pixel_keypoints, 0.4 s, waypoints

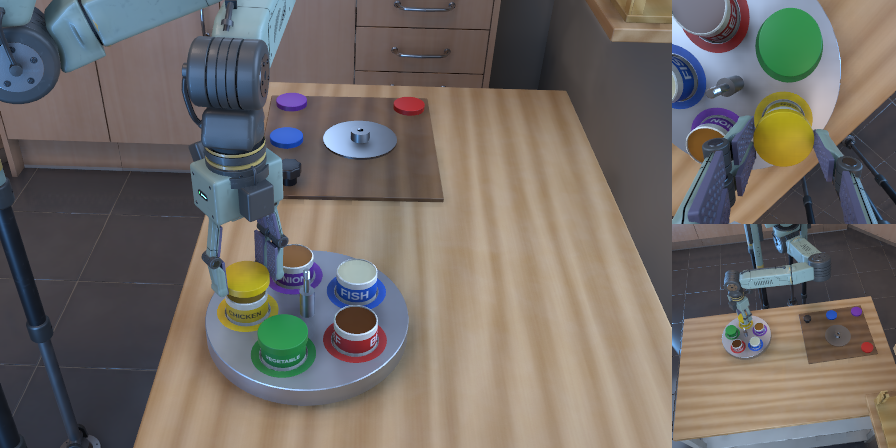R -106 52 885, -1 81 59, -79 35 -50, 54. Camera 659, 1 -81 -59

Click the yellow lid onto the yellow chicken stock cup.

R403461517432571512387603519
